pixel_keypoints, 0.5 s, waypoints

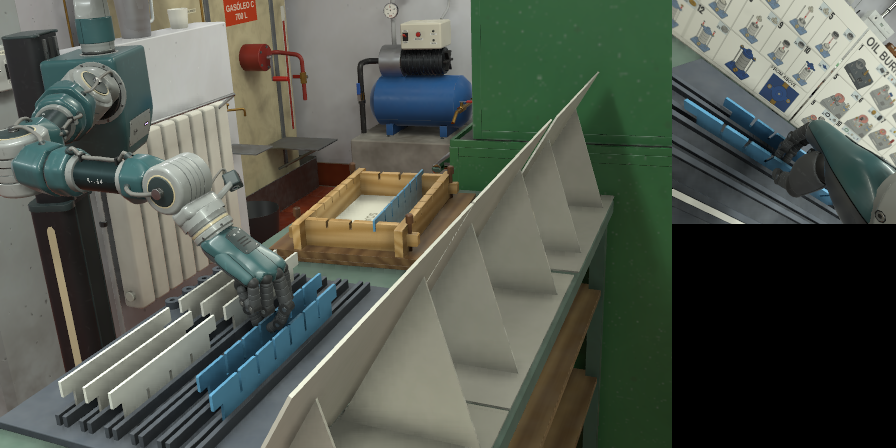R -97 132 1092, 8 94 35, 90 9 -44, 12, tips 15 33 124, 24 60 125, 6 60 125, -10 40 66, -21 39 60. Base. Camera 551, -7 -94 -34

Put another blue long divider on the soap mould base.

R420520500424639497436641502t500506500i500490500m500491500r500500499l500500500
